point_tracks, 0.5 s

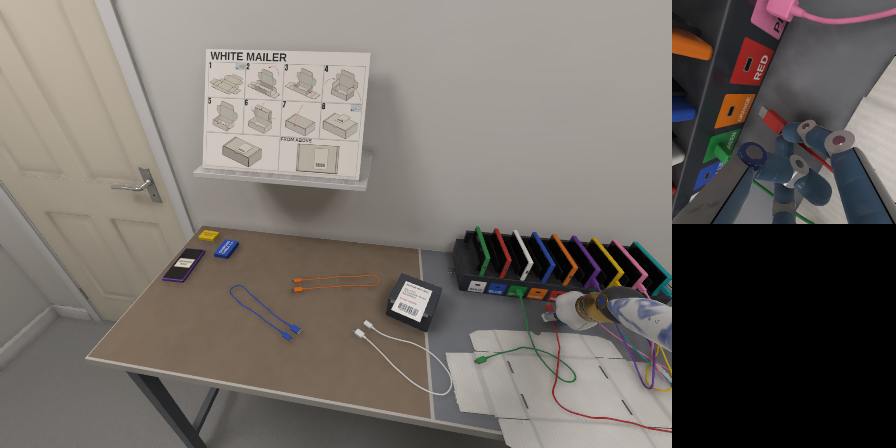R 595 243 824, 14 33 93, -20 93 -30, 12, tips 0 28 99, 6 4 145, -7 4 144. Base. Camera 721, 0 -80 -60
0: (579.8, 308.8, 0.713)
1: (552.6, 305.8, 0.829)
2: (552.8, 317.9, 0.820)
3: (0.000, 0.028, 0.099)
4: (0.006, 0.004, 0.145)
5: (-0.007, 0.004, 0.144)
base: (0.000, 0.000, 0.000)

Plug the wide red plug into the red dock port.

0: (581.5, 306.8, 0.708)
1: (553.8, 306.3, 0.823)
2: (554.0, 313.8, 0.817)
4: (-0.001, 0.003, 0.142)
5: (0.001, 0.002, 0.141)
